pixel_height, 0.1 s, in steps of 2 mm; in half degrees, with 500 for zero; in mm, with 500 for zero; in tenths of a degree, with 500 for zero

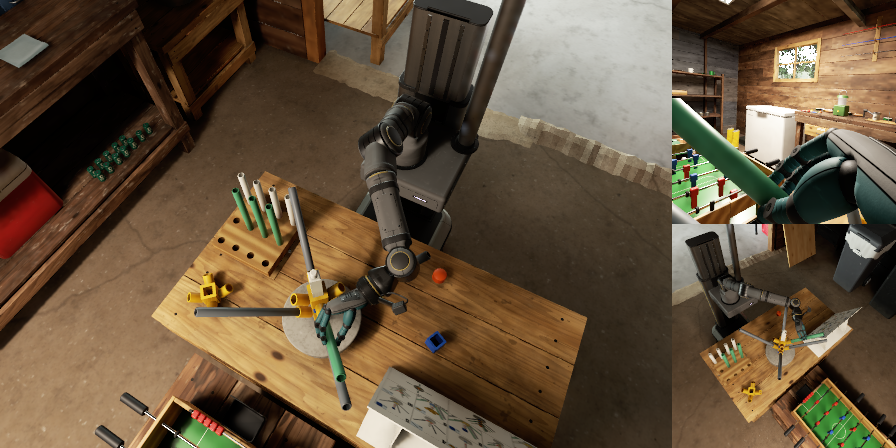R -38 891 238, -29 65 -71, -94 -32 9, 15, tips 12 24 107, 19 52 105, 3 52 107. Base. Camera 1918, -3 87 50, 100 3 0

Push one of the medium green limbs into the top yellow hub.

R329335509500500500485t501526492i499490496m501489496 B500500500
